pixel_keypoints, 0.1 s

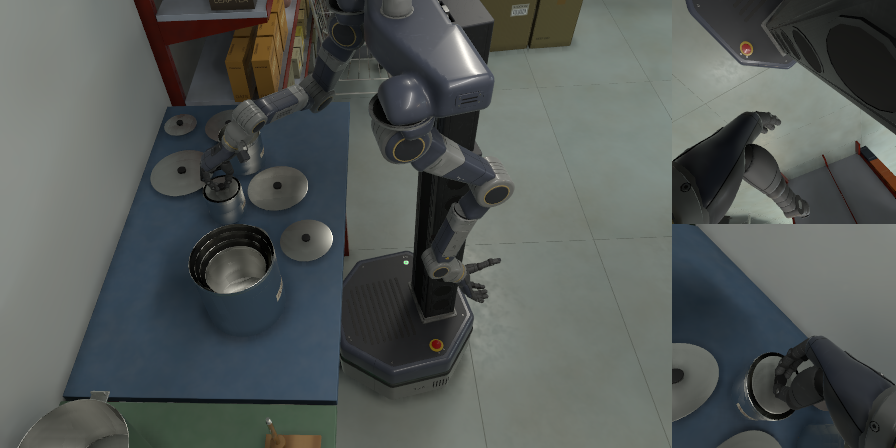R -320 -108 1574, 4 65 76, -99 14 -8, 12, tips 14 32 124, 23 58 125, 6 60 125, -10 43 56, -22 42 51. L 454 150 1664, 97 -9 23, 12 -66 -74, 96, tips 15 21 118, 21 -115 119, 4 -115 120, -13 -116 117, -28 -113 96. Base. Camera 2051, -7 -64 -77

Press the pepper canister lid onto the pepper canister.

R377397505389443505382445505t502517494i498491497m500492497r500500500l501499501 L615581500659557500646592500t500500500m500499501r500500500 B500500500
